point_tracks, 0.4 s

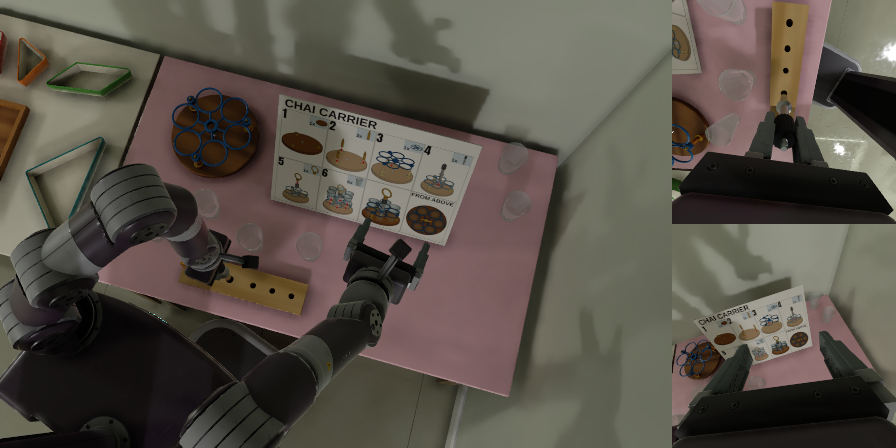R 97 27 1111, 32 -51 80, 91 40 -11, 94. L -241 86 1353, 0 24 97, -37 90 -23, 27. Base. Camera 1510, 0 -25 -97
0: (373.2, 281.5, 1.015)
1: (361.8, 225.6, 1.117)
2: (424.7, 253.4, 1.105)
10: (204.8, 253.7, 1.237)
11: (211.5, 276.3, 1.348)
12: (221.0, 254.9, 1.359)
base: (0.000, 0.000, 0.000)

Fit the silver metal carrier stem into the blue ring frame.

0: (373.2, 281.4, 1.015)
1: (361.8, 225.5, 1.117)
2: (424.7, 253.4, 1.105)
10: (199.5, 248.2, 1.190)
11: (209.5, 265.7, 1.304)
12: (213.7, 256.4, 1.308)
